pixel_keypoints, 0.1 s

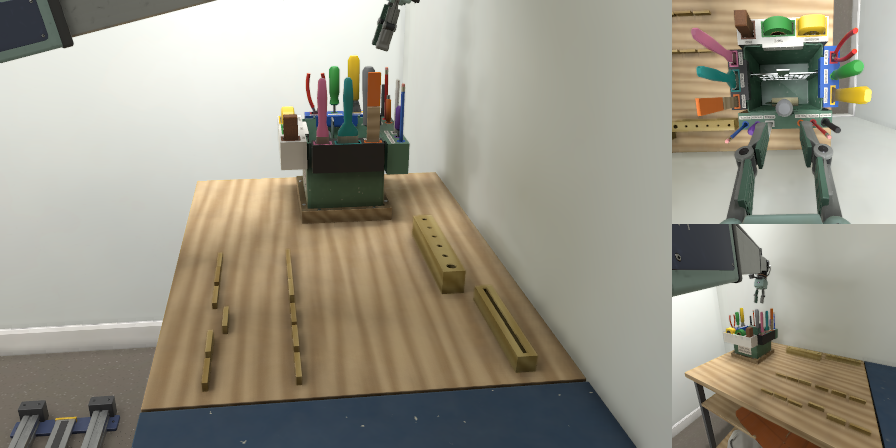R 93 -375 1350, -29 89 36, -11 -40 91, 36. Base. Camera 560, 0 -91 -41

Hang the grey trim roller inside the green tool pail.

done
